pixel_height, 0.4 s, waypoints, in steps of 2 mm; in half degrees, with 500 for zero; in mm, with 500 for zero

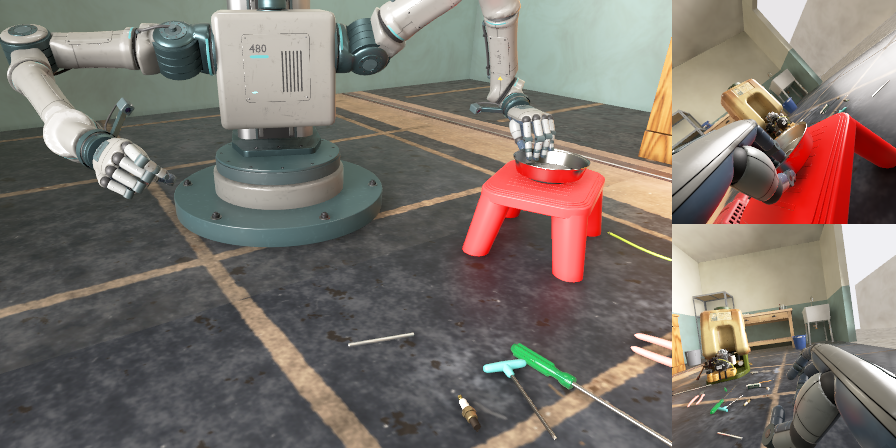R -246 258 702, 86 51 -9, 16 -43 -89, 20, tips 17 20 105, 17 75 105, 6 36 87, -8 31 78, -18 33 70. L 431 328 1056, 9 85 -52, -7 52 85, 0, tips 15 -42 121, 20 -56 121, 4 -55 122, -13 -57 119, -27 -64 108. Camera 505, 0 42 91, 100 0 0

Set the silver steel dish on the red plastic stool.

R172181123500500500501t500500500i500500500m500500500r500500499l500500500 L528155089499500500525t500515500i500487501m500487500r500490500l500490500
